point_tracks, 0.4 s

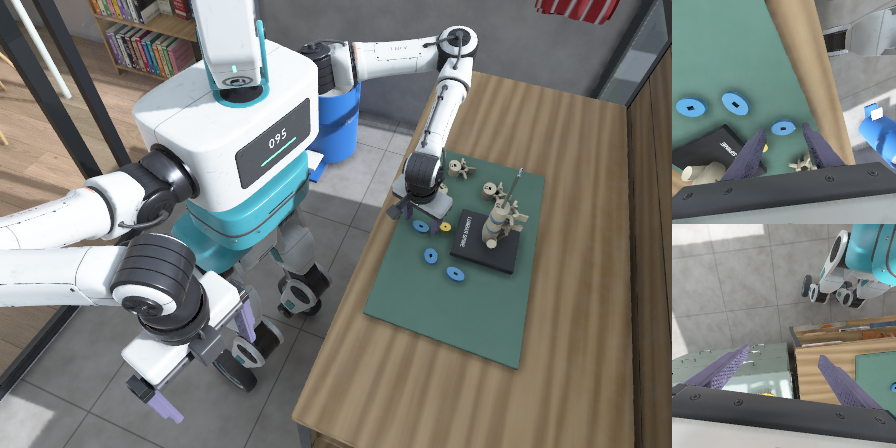R -173 204 608, -2 61 79, 60 -63 50, 128. L 215 -5 1093, 18 39 90, -77 -52 37, 67. Base. Camera 889, 2 -61 -79
0: (190.3, 334.7, 0.512)
1: (169.4, 414.9, 0.570)
2: (248.0, 329.9, 0.645)
10: (420.8, 200.1, 0.984)
11: (406.3, 212.4, 1.109)
12: (435.6, 230.2, 1.076)
base: (0.000, 0.000, 0.000)

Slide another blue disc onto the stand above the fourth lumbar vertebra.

0: (190.1, 334.8, 0.513)
1: (169.3, 415.0, 0.571)
2: (247.9, 330.0, 0.645)
10: (420.4, 202.1, 0.990)
11: (410.7, 217.1, 1.109)
12: (430.3, 229.2, 1.087)
